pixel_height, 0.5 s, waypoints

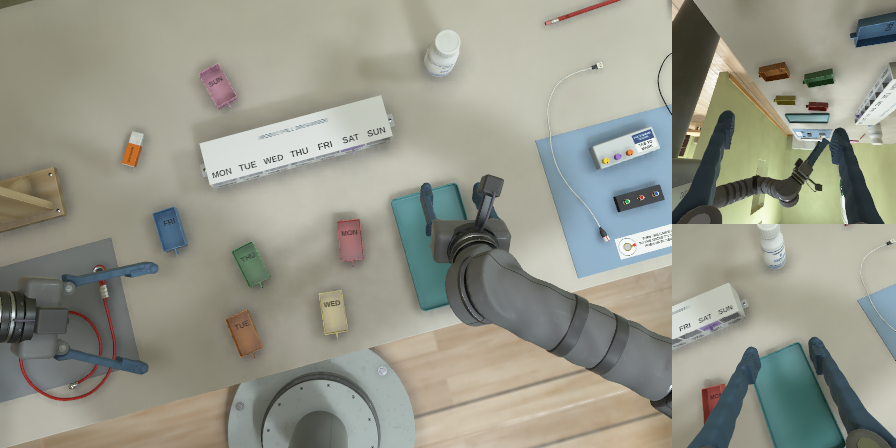R 172 944 143, 0 82 57, 100 0 1, 65. L -282 875 -40, 74 67 -3, 8 -4 100, 124. Camera 1064, -1 99 10, 100 1 0

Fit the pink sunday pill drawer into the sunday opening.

R544207183500522500559 L167292143508528541468
